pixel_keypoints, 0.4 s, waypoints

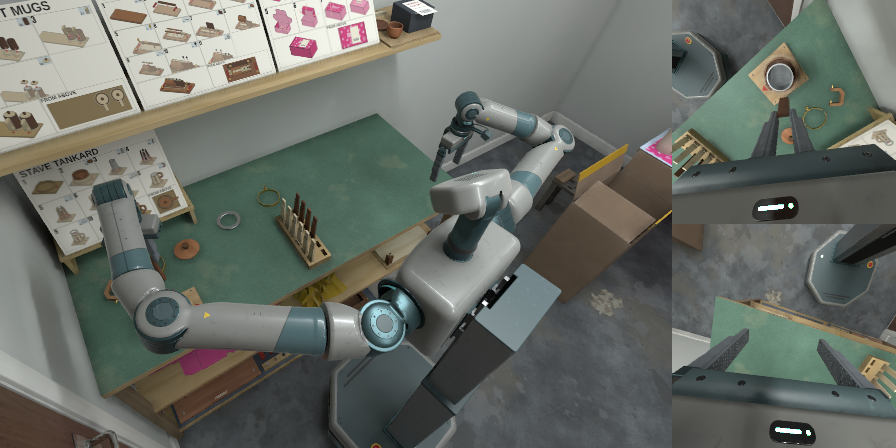R 391 -197 1377, -6 62 78, -72 52 -46, 128. L -525 93 1088, -6 60 80, -100 3 -9, 21. Base. Camera 1226, 6 -62 -78

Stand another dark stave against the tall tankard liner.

R617377500 L310538559319571555326570553 B500500500
